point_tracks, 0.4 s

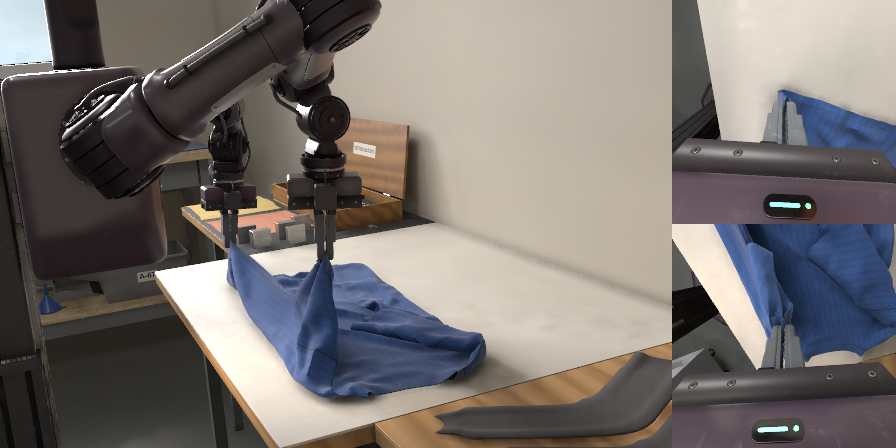R -17 42 1201, 1 96 26, 100 -3 7, 2. L -228 38 1665, -1 98 20, 93 -7 37, 3. Base. Camera 1307, -8 -97 -22
0: (322.8, 174.3, 1.169)
1: (317.0, 250.6, 1.200)
2: (331.3, 250.1, 1.201)
10: (227.6, 185.2, 1.641)
11: (233.9, 240.1, 1.669)
12: (223.4, 240.9, 1.660)
base: (0.000, 0.000, 0.000)

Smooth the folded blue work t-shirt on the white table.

0: (339.9, 186.5, 1.180)
1: (332.2, 260.7, 1.215)
2: (344.9, 261.1, 1.214)
10: (236.8, 189.3, 1.651)
11: (239.3, 244.3, 1.676)
12: (230.3, 244.6, 1.668)
